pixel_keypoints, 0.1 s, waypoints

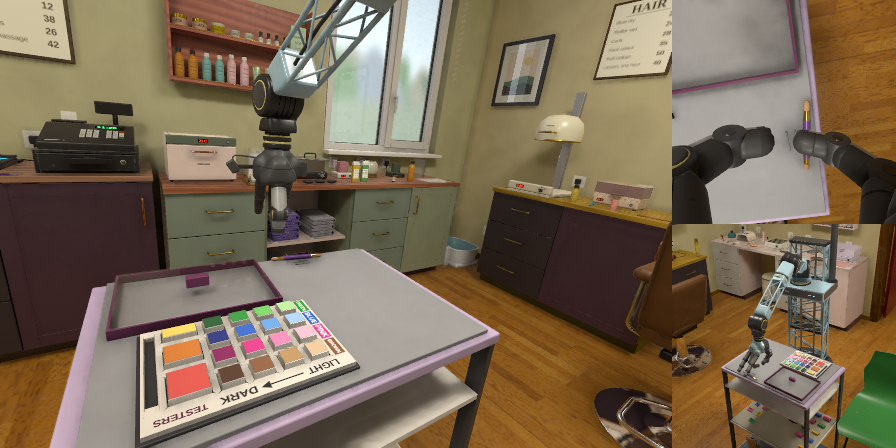R -137 10 719, -7 96 28, -28 -29 91, 16, tips 0 -21 158, 30 124 157, 0 18 160, -30 124 157. Base. Camera 329, 8 -96 -28

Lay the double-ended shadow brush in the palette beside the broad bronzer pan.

R441451539441530533438521540t500499500i500500500m500499500r500501499 B500500500
